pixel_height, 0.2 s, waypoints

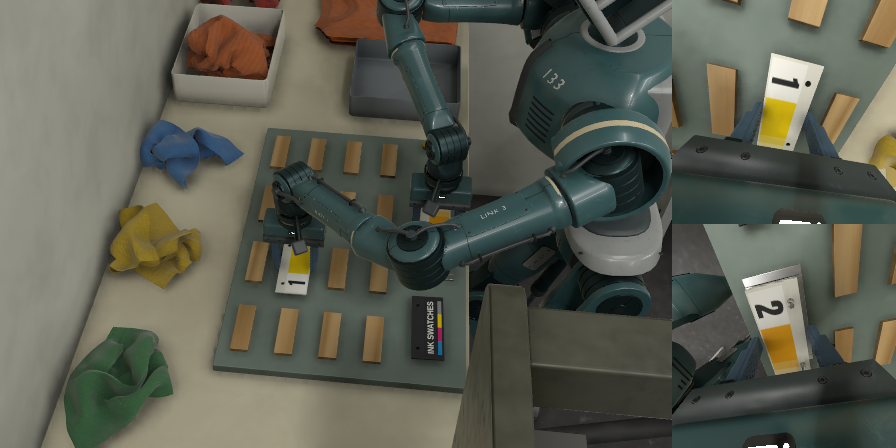R 211 1257 1193, 0 100 1, -100 0 9, 64. L -56 1296 1134, -1 100 -1, -99 0 10, 57. Base. Camera 1334, 1 72 69, 100 -2 0

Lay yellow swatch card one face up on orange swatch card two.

R437215098500500500464 L302254058500500500495 B500500500
